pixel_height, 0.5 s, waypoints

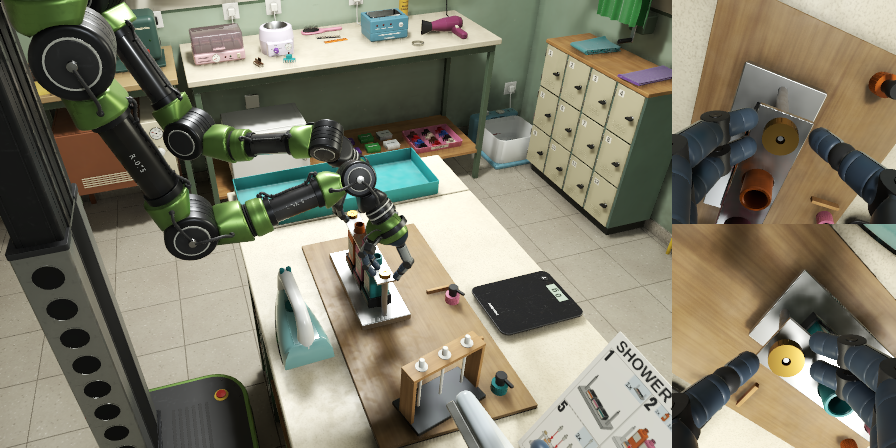R 84 836 956, 0 100 0, -89 0 46, 35, tips 0 -27 146, 12 26 147, -12 26 147. L 16 837 1190, -1 100 0, 84 1 54, 36, tips 0 27 145, 12 -27 147, -12 -27 147. Base. Camera 1006, -2 59 81, 100 3 0

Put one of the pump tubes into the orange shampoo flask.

R409271219500507500501t500499500i500500500m500500500 L334178232500490500499t500500500i500500500m500501500 B500500500
